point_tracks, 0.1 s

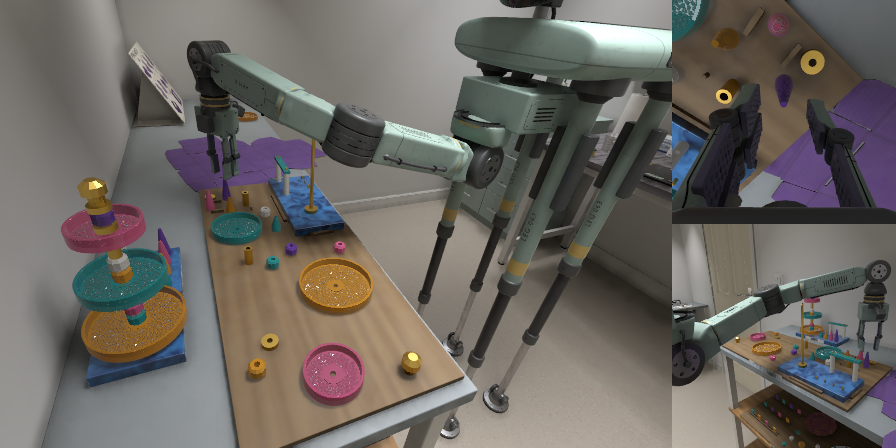R -280 -139 844, -7 85 53, -88 -30 36, 38. Base. Camera 450, 7 -84 -53
0: (216.2, 118.1, 0.780)
1: (231.1, 169.7, 0.833)
2: (213.1, 164.1, 0.855)
base: (0.000, 0.000, 0.000)

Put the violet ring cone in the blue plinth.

0: (216.9, 123.7, 0.787)
1: (231.5, 174.6, 0.840)
2: (213.7, 168.9, 0.861)
